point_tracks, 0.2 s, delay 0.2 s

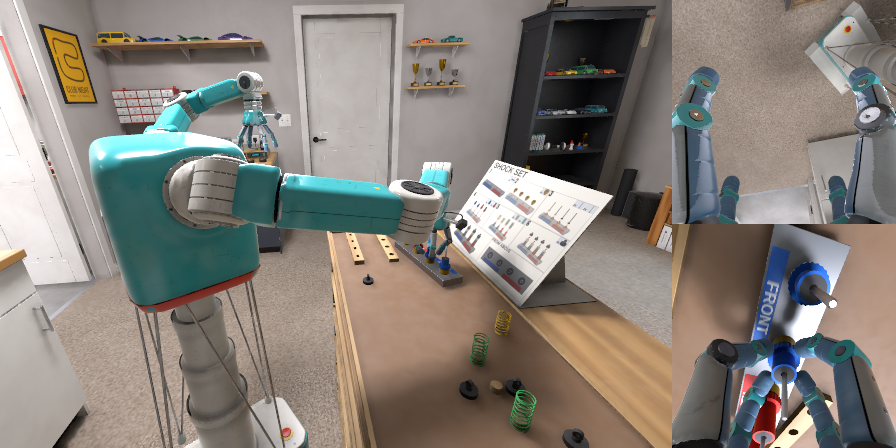R 266 75 865, 4 93 37, -98 -3 20, 29, tips 0 -21 123, 21 0 123, 0 22 123, -22 0 123. L -287 -283 1128, 3 93 36, 61 27 -74, 126, tips 0 73 123, 73 0 123, 0 -73 123, -73 0 123. Base. Camera 1327, -4 -93 -37
0: (433.0, 209.2, 0.821)
1: (438.8, 250.0, 0.860)
2: (420.6, 249.1, 0.870)
3: (0.000, -0.021, 0.123)
4: (0.021, 0.000, 0.123)
5: (0.000, 0.022, 0.123)
6: (-0.022, 0.000, 0.123)
10: (252.6, 110.9, 1.084)
11: (265.5, 147.6, 1.073)
12: (248.7, 144.1, 1.182)
13: (0.000, 0.073, 0.123)
14: (0.073, 0.000, 0.123)
15: (0.000, -0.073, 0.123)
16: (-0.073, 0.000, 0.123)
base: (0.000, 0.000, 0.000)

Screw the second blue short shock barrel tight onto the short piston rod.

0: (432.9, 209.3, 0.821)
1: (434.9, 247.0, 0.879)
2: (424.2, 252.3, 0.851)
4: (0.022, 0.000, 0.123)
5: (0.000, 0.021, 0.123)
6: (-0.021, 0.000, 0.123)
10: (252.6, 111.0, 1.084)
11: (265.5, 147.6, 1.073)
12: (248.7, 144.1, 1.182)
